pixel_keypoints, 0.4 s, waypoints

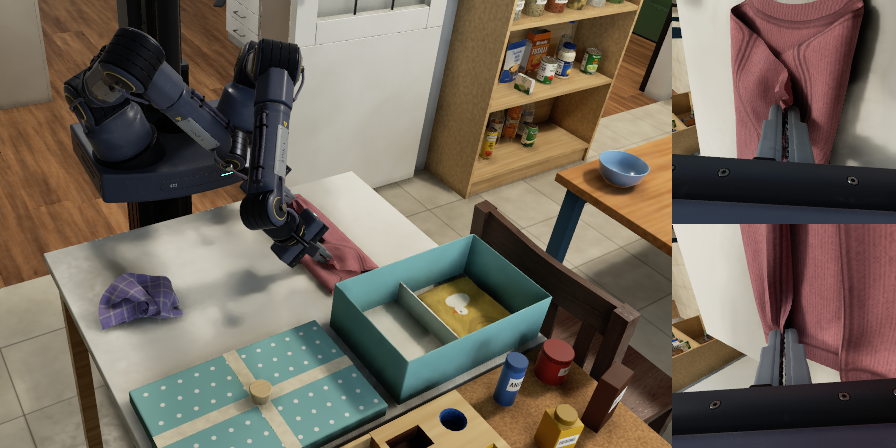R -114 -64 1650, 49 42 77, -67 74 3, 2. L -26 68 1472, 49 42 77, -67 74 3, 3. Base. Camera 945, 10 -81 -58

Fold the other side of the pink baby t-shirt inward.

R424423501455455501450461501 L456512501484550501489542501 B500500500
